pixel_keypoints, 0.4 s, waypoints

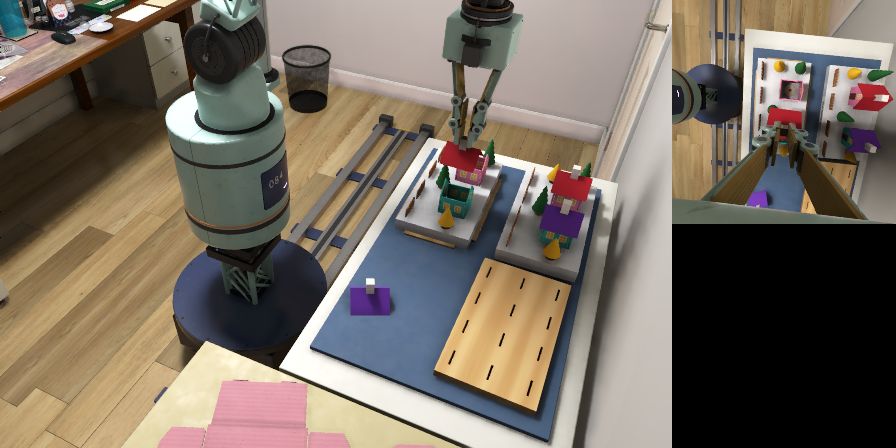R 265 -185 1173, 0 76 65, 88 31 -36, 13. Camera 1629, 0 -75 -66

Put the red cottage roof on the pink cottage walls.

R650278556634352552647357555
